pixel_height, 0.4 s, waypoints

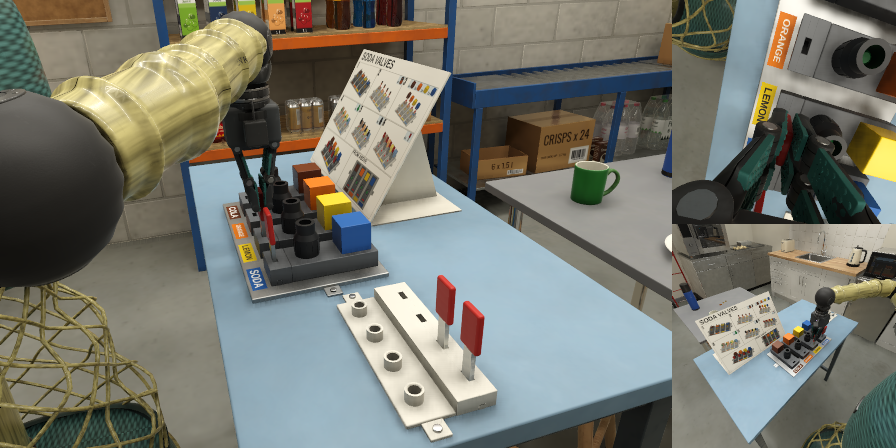R -133 299 763, 1 100 0, 95 -1 30, 7. Base. Camera 405, -1 42 91, 100 4 0

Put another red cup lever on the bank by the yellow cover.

R258196103500500500515
